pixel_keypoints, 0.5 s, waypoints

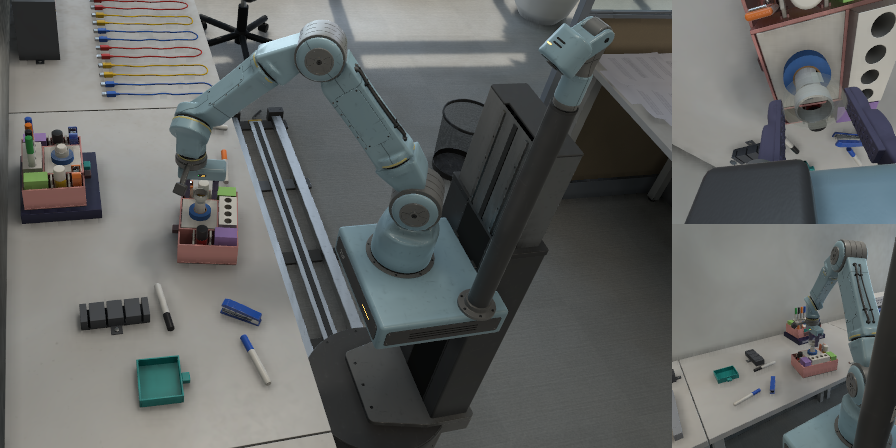R -335 -73 1746, -16 72 67, 98 5 18, 50. Base. Camera 1313, 16 -72 -67

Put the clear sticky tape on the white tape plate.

R355408513341466513366468512 B500500500
